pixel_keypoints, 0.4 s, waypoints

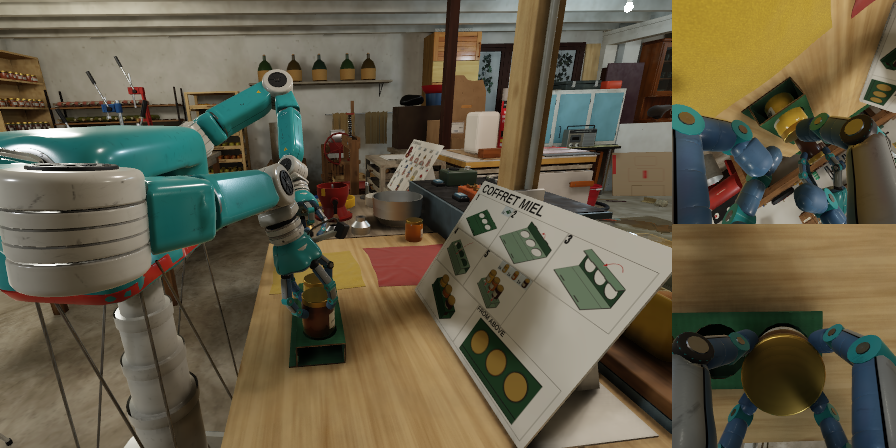R -35 135 605, 35 89 31, -61 46 -64, 53, tips 0 -34 122, 33 0 123, 0 32 123, -33 0 123. L -65 30 882, 28 86 -43, 93 -14 33, 19, tips 0 21 120, 19 0 91, 0 -11 123, -19 0 91. Base. Camera 1219, -3 -95 -31

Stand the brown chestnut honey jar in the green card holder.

R453532505490604497469634513t500515495i473504489m503472488r526504490 L464459500479514499468516502i500500500m500500500r500500500
